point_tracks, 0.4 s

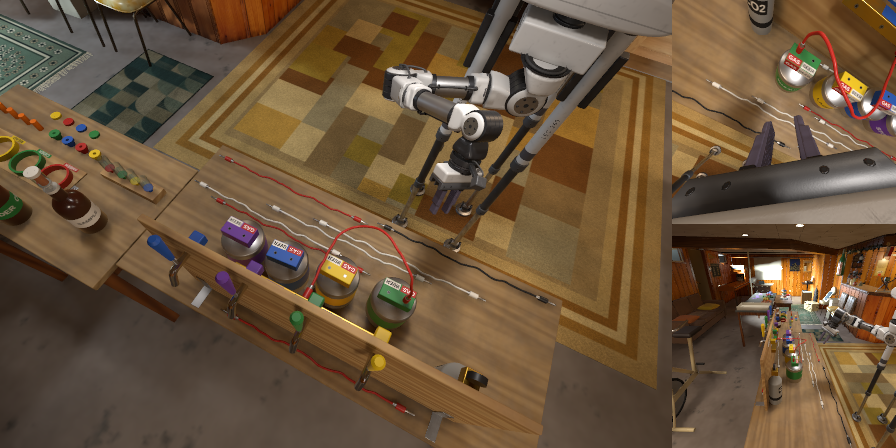R 267 -40 853, -20 76 62, -92 6 -38, 28. Base. Camera 1085, 5 -47 -88
0: (459.8, 166.9, 0.779)
1: (446.8, 206.9, 0.862)
2: (431.7, 207.7, 0.844)
base: (0.000, 0.000, 0.000)

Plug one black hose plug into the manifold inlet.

0: (455.1, 169.0, 0.796)
1: (443.6, 206.3, 0.884)
2: (426.2, 200.0, 0.888)
